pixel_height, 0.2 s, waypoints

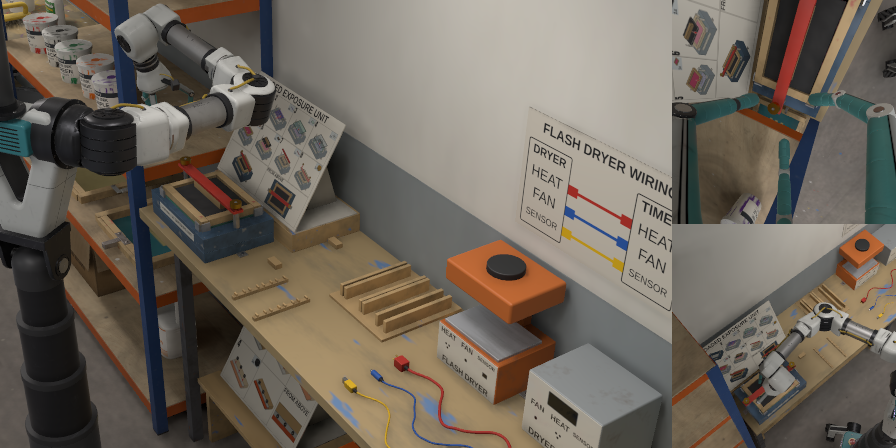R -398 1059 2288, 20 94 28, -91 29 -31, 69, tips 0 -41 200, 36 20 199, -35 21 199. Base. Camera 1331, 1 50 86, 100 -1 0

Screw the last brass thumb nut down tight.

done
